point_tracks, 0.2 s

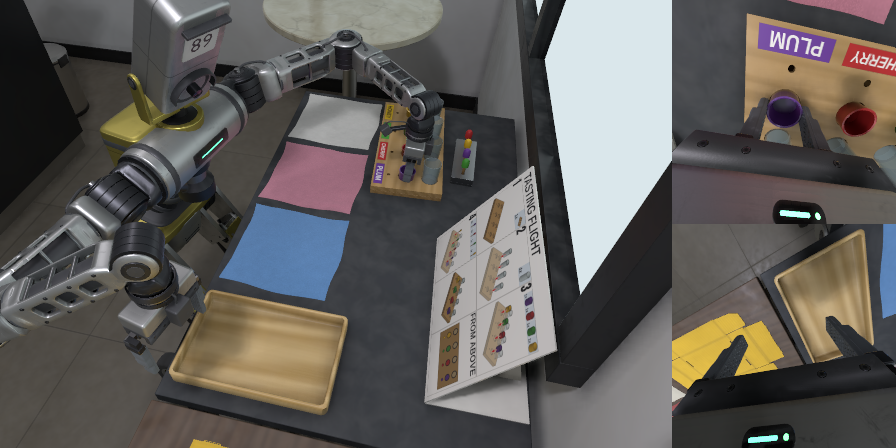R -257 178 763, -1 68 73, 43 -66 62, 110. L 195 -142 1286, -8 67 74, 22 -71 67, 43. Base. Camera 1665, 1 -68 -73
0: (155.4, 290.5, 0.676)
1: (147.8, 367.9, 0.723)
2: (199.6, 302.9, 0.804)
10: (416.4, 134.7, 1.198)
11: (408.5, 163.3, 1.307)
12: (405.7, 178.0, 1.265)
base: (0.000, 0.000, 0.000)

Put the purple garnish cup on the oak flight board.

10: (416.2, 135.4, 1.200)
11: (408.2, 164.8, 1.306)
12: (405.8, 177.8, 1.269)
